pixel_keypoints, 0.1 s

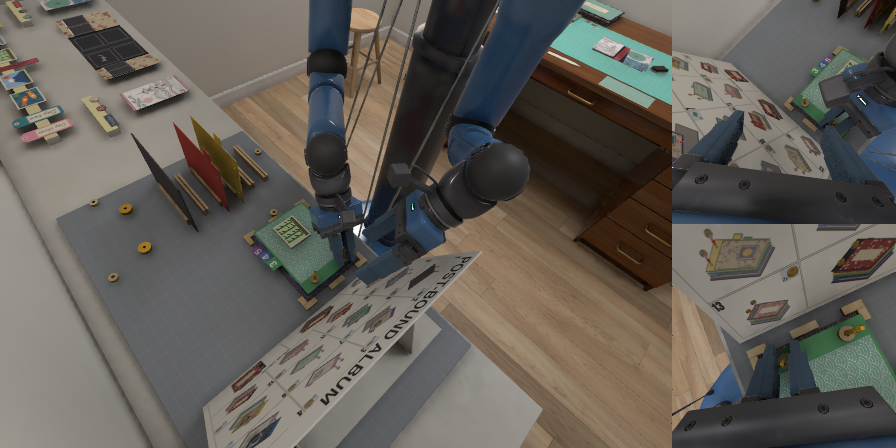R 17 68 703, 16 86 48, -88 34 -32, 17. L 56 47 548, -69 52 51, 16 -57 80, 94. Base. Camera 670, 8 -56 -82

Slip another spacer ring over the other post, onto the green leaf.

R498471502517539504498552499 B500500500
